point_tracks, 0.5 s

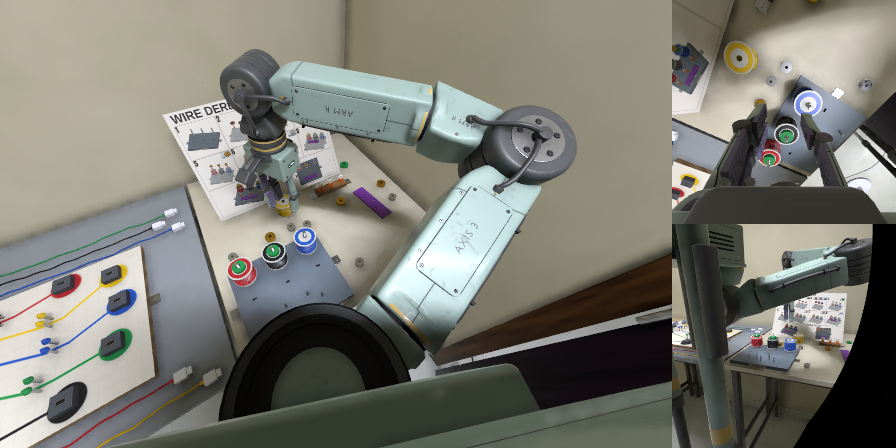R -119 -53 526, 0 60 80, 88 39 -28, 43. Base. Head -10 54. Camera 1339, 0 -59 -81
0: (271.8, 156.2, 0.429)
1: (272.0, 194.8, 0.535)
2: (294.6, 204.7, 0.517)
base: (0.000, 0.000, 0.000)
head: (-0.166, 0.938)

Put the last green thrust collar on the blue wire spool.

0: (308.1, 112.6, 0.497)
1: (304.4, 152.6, 0.607)
2: (320.8, 163.7, 0.581)
